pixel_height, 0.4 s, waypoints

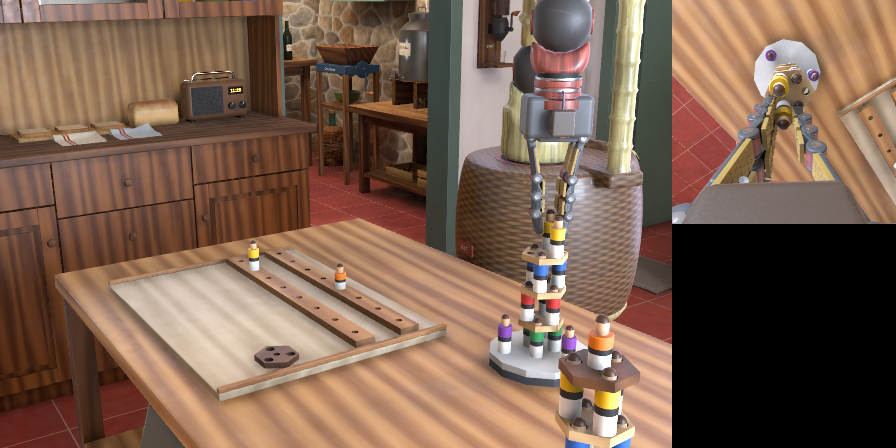R 303 318 1110, 0 100 -1, -100 0 3, 18. Base. Camera 537, 0 28 96, 100 2 0

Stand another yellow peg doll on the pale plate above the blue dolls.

R549218219500500500510 B500500500
